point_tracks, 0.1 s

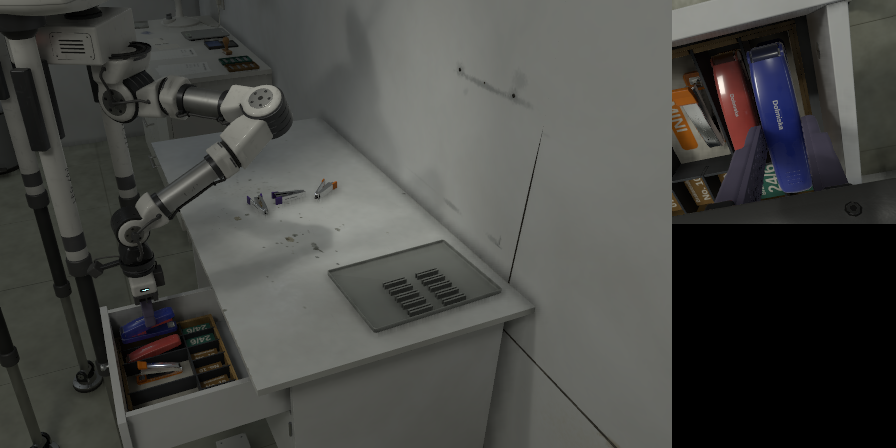R -404 197 1342, 1 86 51, -40 -47 79, 29. Base. Camera 942, 0 -86 -50
0: (138.2, 268.8, 1.281)
1: (149.4, 321.3, 1.323)
2: (145.6, 307.9, 1.362)
base: (0.000, 0.000, 0.000)

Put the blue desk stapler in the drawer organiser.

0: (139.4, 271.4, 1.285)
1: (150.2, 322.5, 1.330)
2: (147.1, 311.5, 1.362)
